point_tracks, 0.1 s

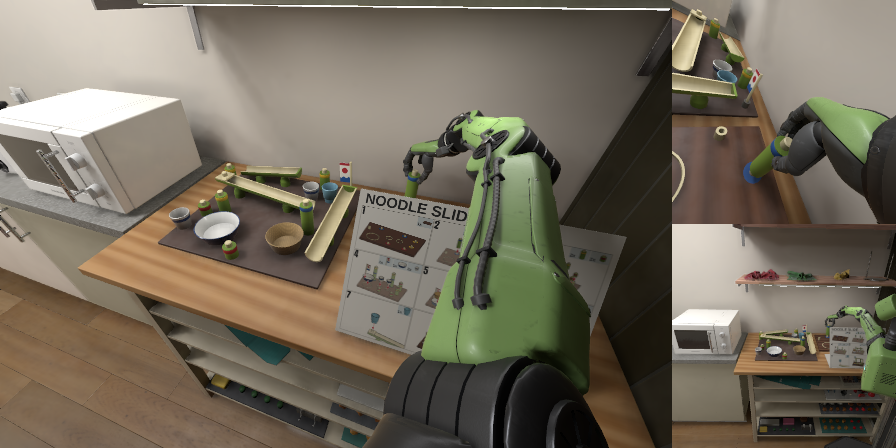R 235 -143 835, -8 69 72, -50 -65 57, 28, tips 15 25 124, 24 69 125, 6 69 125, -10 42 56. Base. Head -49 39. Camera 552, 0 -77 -63
0: (426.4, 138.5, 0.748)
1: (419.3, 179.6, 0.821)
2: (408.5, 170.6, 0.849)
3: (0.015, 0.025, 0.124)
4: (0.024, 0.069, 0.125)
5: (0.006, 0.069, 0.125)
6: (-0.010, 0.042, 0.056)
base: (0.000, 0.000, 0.000)
head: (-0.855, 0.684)

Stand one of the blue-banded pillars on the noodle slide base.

0: (425.8, 140.3, 0.752)
1: (417.3, 179.7, 0.829)
2: (409.9, 173.5, 0.848)
3: (0.016, 0.044, 0.119)
4: (0.022, 0.060, 0.123)
5: (0.006, 0.059, 0.122)
